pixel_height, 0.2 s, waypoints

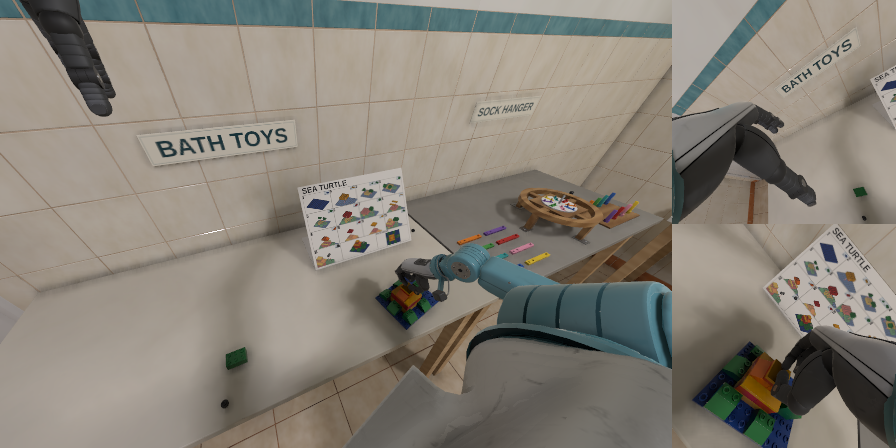R 216 565 412, -1 100 1, -60 -1 80, 0, tips 18 37 104, 19 56 105, 6 44 69. L -246 36 266, 0 100 0, 63 0 -77, 96, tips 15 12 123, 21 -106 124, 4 -106 125. Base. Camera 634, 0 62 79, 100 0 0

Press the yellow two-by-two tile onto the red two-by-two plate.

R408287073500500499507t500494502i499507503m500500502 L097092598 B500500500
